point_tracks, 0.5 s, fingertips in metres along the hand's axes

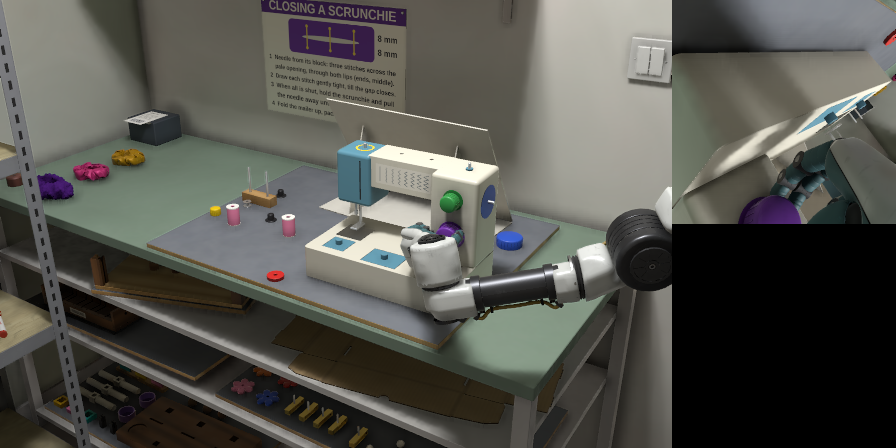R 201 27 1417, 58 -35 73, -70 25 67, 37, tips 15 19 124, 24 72 125, 6 71 125, -10 43 56, -22 42 51. Base. Camera 1570, -2 -91 -42
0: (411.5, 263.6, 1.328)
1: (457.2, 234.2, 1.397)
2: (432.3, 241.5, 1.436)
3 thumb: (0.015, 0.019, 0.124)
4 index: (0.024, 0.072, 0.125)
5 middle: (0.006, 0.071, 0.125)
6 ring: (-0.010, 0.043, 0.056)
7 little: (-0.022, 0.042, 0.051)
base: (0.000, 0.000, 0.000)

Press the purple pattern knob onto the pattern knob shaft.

0: (410.9, 263.9, 1.327)
1: (458.9, 233.9, 1.393)
2: (429.8, 242.4, 1.438)
3 thumb: (0.015, 0.013, 0.125)
4 index: (0.024, 0.079, 0.125)
5 middle: (0.006, 0.078, 0.125)
6 ring: (-0.011, 0.043, 0.056)
